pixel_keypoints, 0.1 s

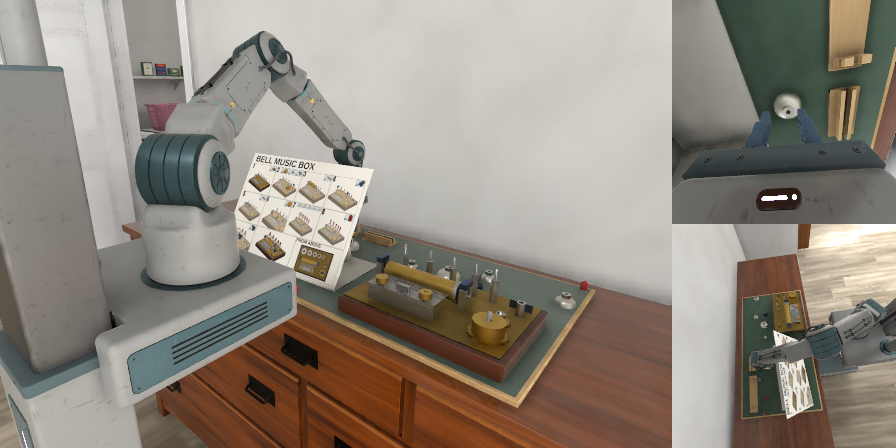R 36 15 1219, 0 95 31, 72 -22 66, 38. Base. Camera 462, 0 -95 -31

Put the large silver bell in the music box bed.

R513447501505510501519504501 B500500500
